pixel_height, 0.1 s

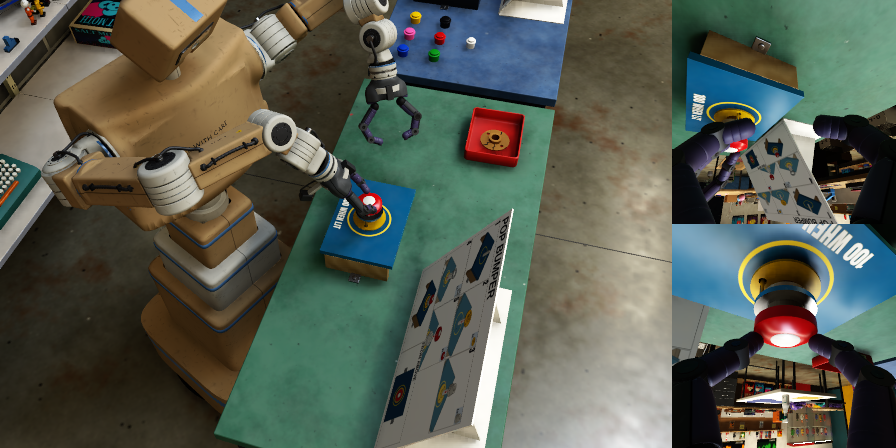R 22 1085 903, 56 82 14, -22 -1 98, 38, tips 0 -26 144, 0 29 146. L 83 1071 1056, 13 85 -51, 97 0 24, 45, tips 0 31 130, 0 -30 131. Base. Camera 1215, -3 79 61, 100 4 0

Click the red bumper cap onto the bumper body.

R367199131500500500516t500491501i500509501 L392142144500500500501t500500501i500499500 B500500500
